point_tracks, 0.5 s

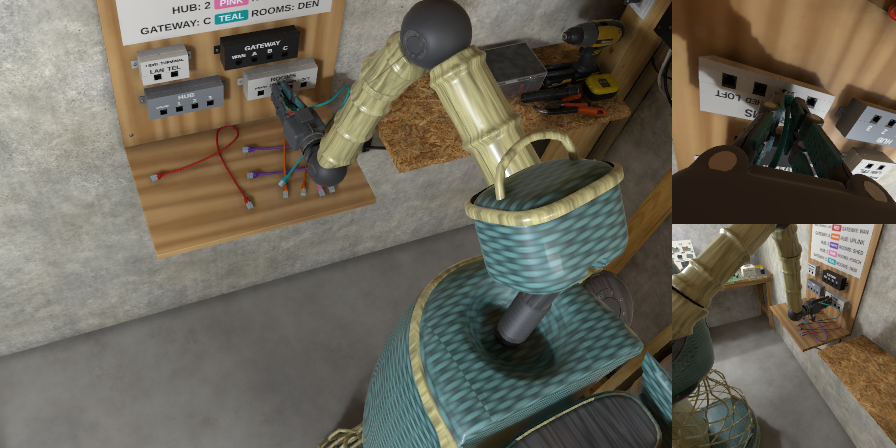R -128 -303 1655, -48 -77 42, -87 35 -35, 12. Base. Camera 2260, 12 -56 -82
0: (303.6, 130.2, 1.605)
1: (286.0, 91.4, 1.661)
2: (273.9, 95.2, 1.650)
base: (0.000, 0.000, 0.000)

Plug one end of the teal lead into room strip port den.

0: (304.3, 127.7, 1.603)
1: (284.4, 89.5, 1.657)
2: (276.7, 92.0, 1.650)
